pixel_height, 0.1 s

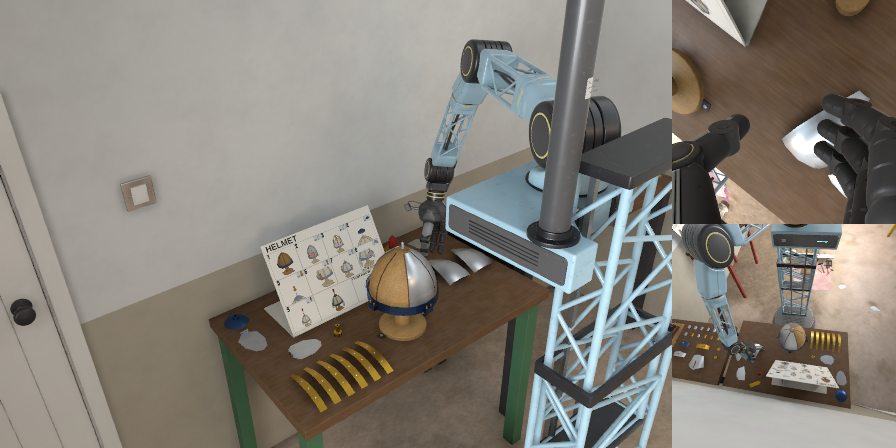R 258 1089 1737, -14 95 -27, 38 30 87, 75, tips 0 -50 176, 30 48 178, 0 48 178, -30 49 178. Base. Camera 1200, -3 49 87, 100 6 0

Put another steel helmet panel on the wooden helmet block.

R433249096511525489501t500500500i500500500m500501500r500500500
